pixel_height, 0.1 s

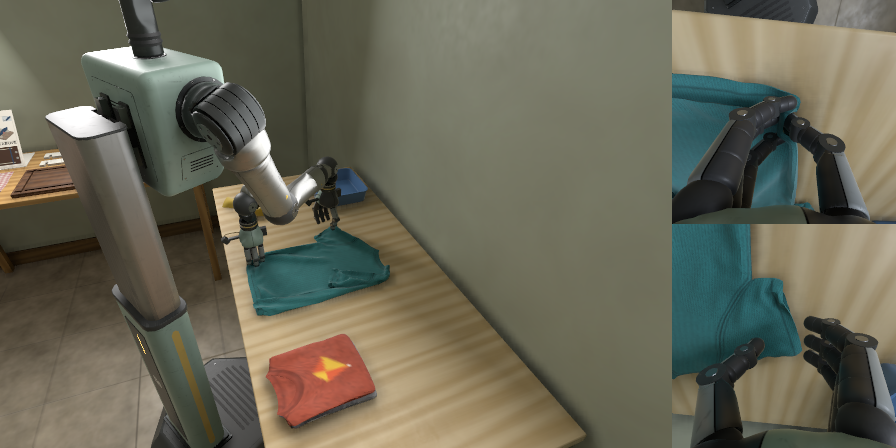R -29 846 1232, 0 100 -1, -58 1 81, 46, tips 0 -32 145, 23 31 147, 0 31 147, -23 31 147. L -281 877 1039, 2 100 0, -35 1 94, 1, tips 0 6 145, 23 4 144, 0 -13 147, -23 3 144. Base. Camera 897, 0 57 82, 100 0 0

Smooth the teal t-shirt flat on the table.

R327225035500500500501t500500500m500500500r500500500 L254260018500500500499t500486493i500500500m500511497r500502499 B500500500
